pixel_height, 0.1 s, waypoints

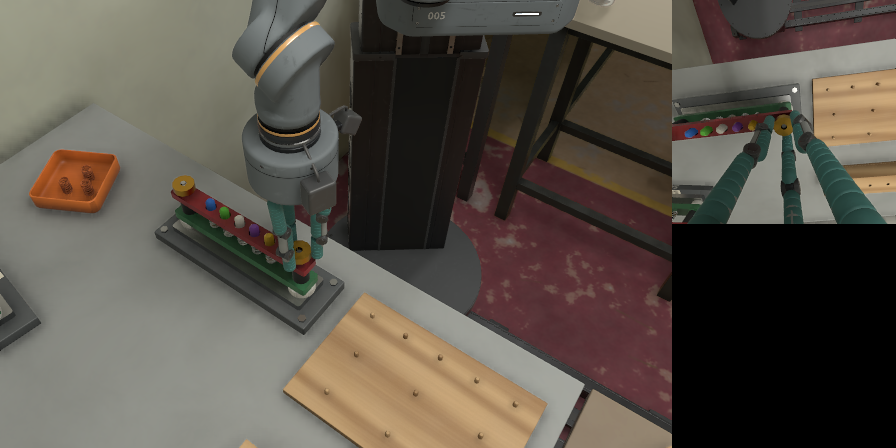R -48 623 474, 0 100 0, 100 0 -1, 29. Base. Camera 737, 0 77 64, 100 0 0

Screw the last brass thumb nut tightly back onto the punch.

R298249112501559499491 B500500500
